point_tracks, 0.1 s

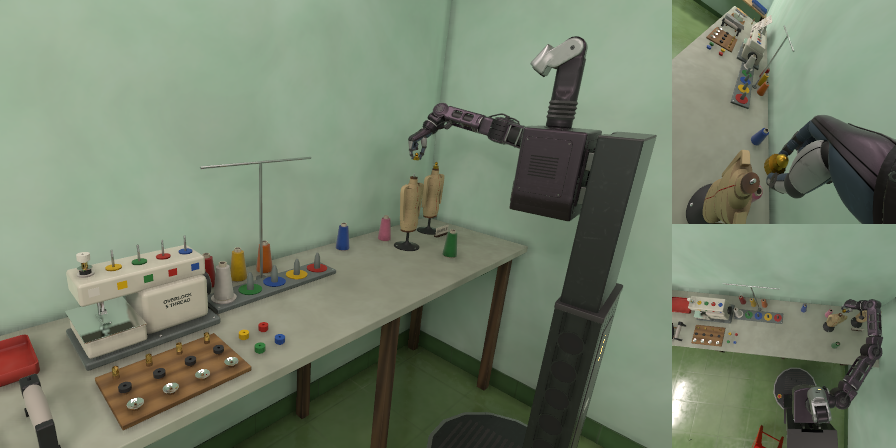R 321 -271 1685, -7 96 27, -97 0 -25, 11, tips 13 21 104, 13 52 105, 5 37 53, -9 36 47, -19 35 43. Base. Camera 625, 5 -95 -30
0: (418.4, 125.1, 1.652)
1: (418.2, 155.8, 1.689)
2: (411.1, 155.5, 1.681)
3: (0.013, 0.021, 0.104)
4: (0.013, 0.052, 0.105)
5: (0.005, 0.037, 0.053)
6: (-0.009, 0.036, 0.047)
7: (-0.019, 0.035, 0.043)
base: (0.000, 0.000, 0.000)

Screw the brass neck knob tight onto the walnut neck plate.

0: (416.8, 134.8, 1.669)
1: (415.6, 164.8, 1.705)
2: (411.1, 164.7, 1.700)
3: (0.014, 0.034, 0.101)
4: (0.015, 0.040, 0.101)
5: (0.005, 0.038, 0.054)
7: (-0.018, 0.034, 0.043)
